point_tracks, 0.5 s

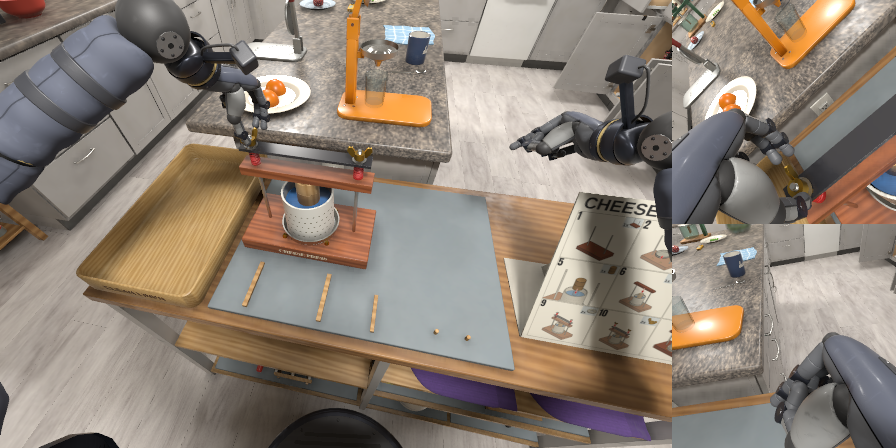R 341 -146 546, -58 16 80, 55 -64 53, 0, tips 21 44 80, 17 47 124, 6 43 75, -10 40 66, -22 39 60. L -159 -176 544, 0 63 78, -35 73 -59, 40, tips 20 -20 124, 24 -75 125, 6 -75 125, -10 -41 66, -21 -40 59. Base. Head 2 51. Camera 598, 0 -63 -77
0: (599.6, 116.7, 0.450)
1: (514.9, 148.2, 0.540)
2: (517.3, 142.8, 0.551)
3: (0.021, 0.044, 0.080)
4: (0.017, 0.047, 0.124)
5: (0.006, 0.043, 0.075)
6: (-0.010, 0.040, 0.066)
7: (-0.022, 0.039, 0.060)
10: (233.1, 61.2, 0.450)
11: (241.9, 138.1, 0.526)
12: (258.6, 120.9, 0.561)
13: (0.020, -0.020, 0.124)
14: (0.024, -0.075, 0.125)
15: (0.006, -0.075, 0.125)
16: (-0.010, -0.041, 0.066)
17: (-0.021, -0.040, 0.059)
base: (0.000, 0.000, 0.000)
head: (0.038, 0.884)

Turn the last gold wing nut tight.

0: (599.5, 116.6, 0.450)
1: (514.8, 148.1, 0.540)
2: (517.2, 142.8, 0.551)
4: (0.017, 0.048, 0.125)
10: (230.3, 61.1, 0.451)
11: (238.8, 138.7, 0.525)
12: (256.8, 120.1, 0.563)
13: (0.013, -0.015, 0.124)
17: (-0.021, -0.040, 0.058)
head: (0.039, 0.883)
